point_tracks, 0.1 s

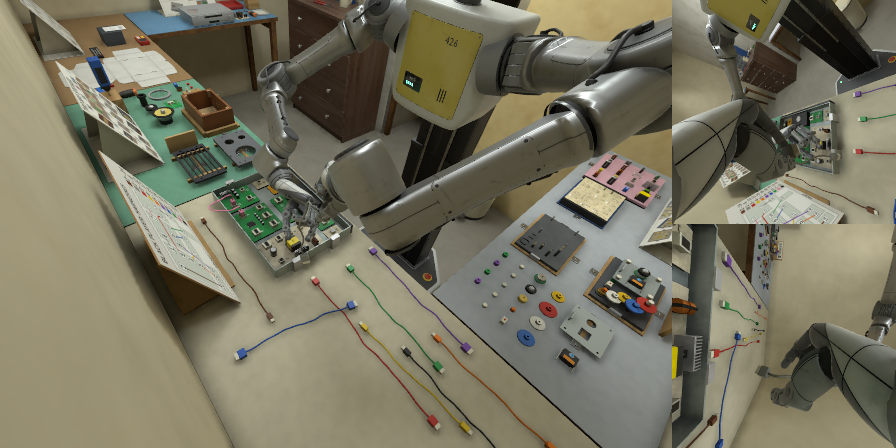R -97 30 790, -10 97 -24, 97 4 -25, 21, tips 14 25 134, 17 77 135, 7 47 80, -11 43 71. L -26 -25 603, -48 52 71, -21 72 -66, 5, tips 16 -35 134, 17 -64 135, 7 -49 67, -11 -47 60. Base. Camera 760, 7 -67 -74
0: (303.4, 190.9, 0.819)
1: (290.1, 234.3, 0.795)
2: (305.0, 235.1, 0.785)
3: (0.014, 0.025, 0.134)
4: (0.017, 0.077, 0.135)
5: (0.007, 0.047, 0.080)
6: (-0.011, 0.043, 0.071)
10: (354.0, 171.5, 0.518)
11: (320.3, 214.7, 0.594)
12: (323.3, 205.9, 0.611)
13: (0.016, -0.035, 0.134)
14: (0.017, -0.064, 0.135)
15: (0.007, -0.049, 0.067)
16: (-0.011, -0.047, 0.060)
base: (0.000, 0.000, 0.000)

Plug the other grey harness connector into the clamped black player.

0: (301.5, 191.4, 0.826)
1: (290.8, 234.6, 0.796)
2: (305.9, 234.3, 0.787)
10: (350.9, 174.1, 0.513)
11: (318.0, 214.5, 0.594)
12: (321.4, 207.7, 0.607)
13: (0.021, -0.075, 0.114)
14: (0.025, -0.025, 0.113)
